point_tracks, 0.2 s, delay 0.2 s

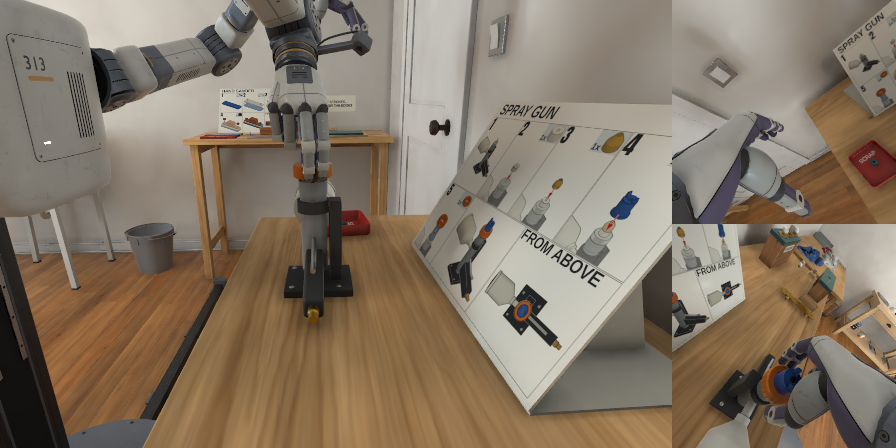R -33 -81 548, 1 95 31, 13 31 -94, 59, tips 15 9 125, 24 83 126, 6 84 125, -10 40 61, -22 40 55. L -1 -385 849, 1 95 31, -100 2 -3, 96, tips 15 12 123, 21 -106 124, 4 -106 125, -13 -107 122, -28 -104 102. Camera 276, -1 -95 -31
0: (308.9, 73.8, 0.511)
1: (309.5, 160.9, 0.585)
2: (314.0, 170.5, 0.511)
3: (0.015, 0.009, 0.125)
4: (0.024, 0.083, 0.126)
5: (0.006, 0.084, 0.125)
6: (-0.010, 0.040, 0.061)
7: (-0.022, 0.040, 0.055)
10: (334.3, -17.5, 0.811)
11: (307.9, 45.7, 0.847)
12: (361.3, 45.5, 0.850)
13: (0.015, 0.012, 0.123)
14: (0.021, -0.106, 0.124)
15: (0.004, -0.106, 0.125)
16: (-0.013, -0.107, 0.122)
17: (-0.028, -0.104, 0.102)

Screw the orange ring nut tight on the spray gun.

0: (308.9, 73.4, 0.510)
1: (293.9, 162.0, 0.574)
2: (330.8, 168.4, 0.521)
3: (0.015, 0.011, 0.125)
5: (0.006, 0.083, 0.125)
6: (-0.010, 0.040, 0.063)
7: (-0.022, 0.040, 0.059)
10: (334.2, -17.5, 0.811)
11: (307.9, 45.7, 0.847)
12: (361.3, 45.5, 0.851)
